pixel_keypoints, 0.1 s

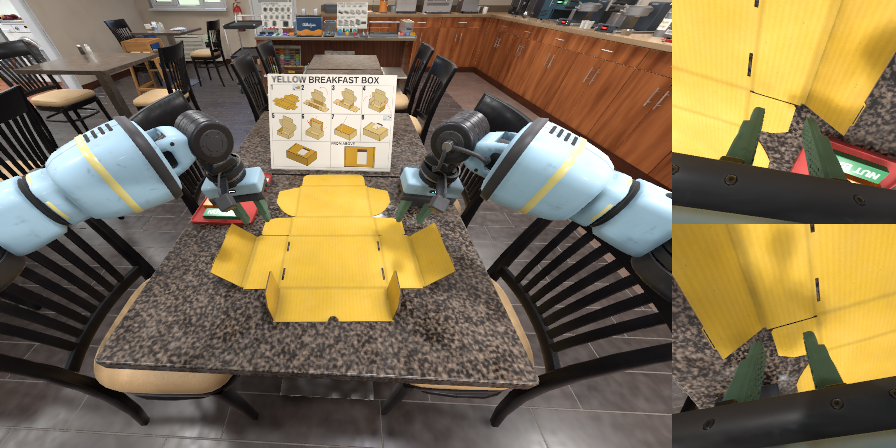R 171 -17 560, -15 60 79, -99 -9 -12, 40. L -185 -16 560, 15 61 78, -99 11 10, 40. Base. Head 0 44. Camera 1222, 0 -72 -69

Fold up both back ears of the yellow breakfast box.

R585442583579491575555490579 L405442582414492574438490578 B500500500
